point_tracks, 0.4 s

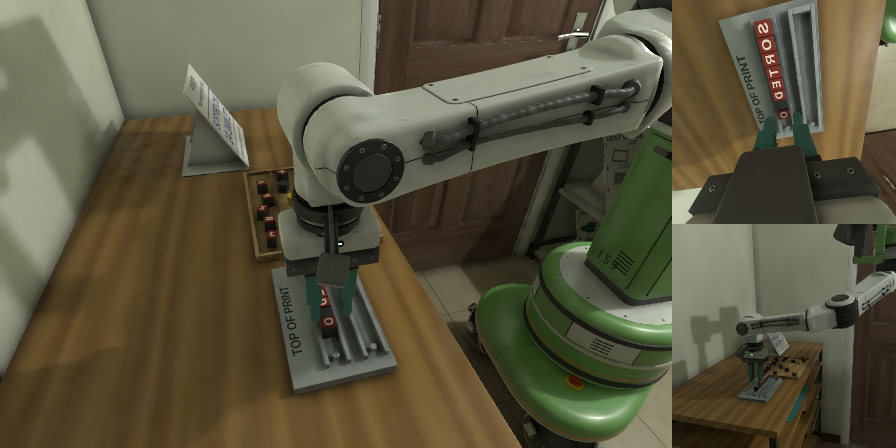R -8 92 455, -1 81 59, 97 -13 20, 26. Base. Camera 412, 0 -81 -59
0: (327.6, 218.1, 0.385)
1: (308.7, 305.5, 0.451)
2: (347.2, 298.7, 0.460)
base: (0.000, 0.000, 0.000)

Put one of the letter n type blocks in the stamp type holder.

0: (314.1, 172.8, 0.439)
1: (299.1, 253.8, 0.510)
2: (334.3, 253.9, 0.510)
